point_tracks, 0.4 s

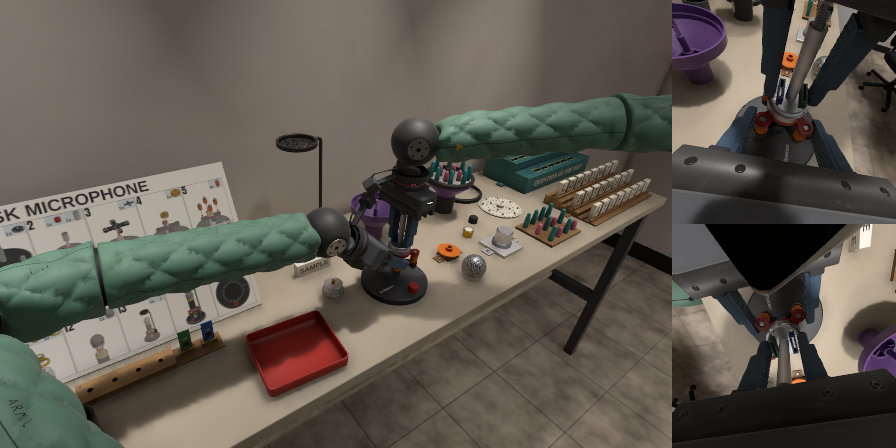R 136 26 828, -4 84 53, -60 -45 67, 34. L 115 65 836, 64 24 73, 59 45 -67, 66. Camera 587, 4 -84 -54
0: (407.7, 184.1, 0.764)
1: (409.0, 241.5, 0.810)
2: (391.0, 229.5, 0.846)
10: (355.0, 242.1, 0.748)
11: (403.6, 264.4, 0.807)
12: (375.8, 244.0, 0.865)

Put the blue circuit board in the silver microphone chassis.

0: (407.9, 182.6, 0.763)
1: (410.9, 241.4, 0.805)
2: (389.6, 226.9, 0.849)
10: (354.5, 242.1, 0.744)
11: (406.4, 266.4, 0.798)
12: (371.9, 241.7, 0.867)
